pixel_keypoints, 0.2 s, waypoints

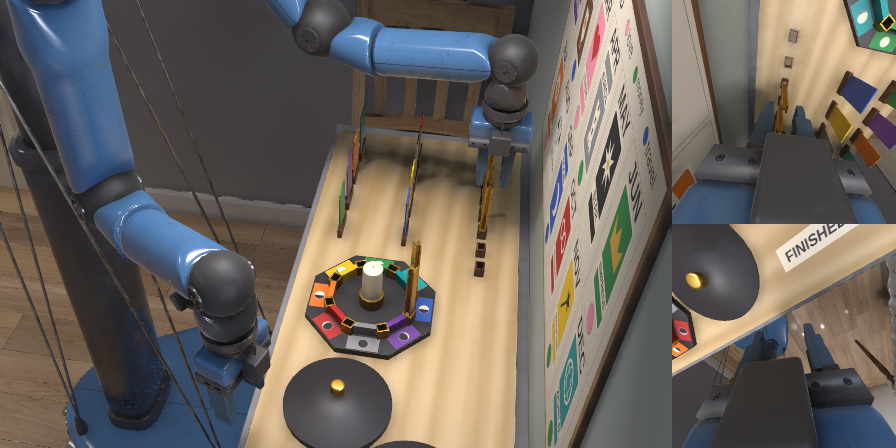R -128 228 1027, 1 72 69, -50 60 -62, 54. L 261 -80 1293, 0 72 69, -98 -13 14, 28. Base. Camera 989, 0 -72 -69

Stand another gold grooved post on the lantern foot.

R395671500 L661362517637445516665450516 B500500500
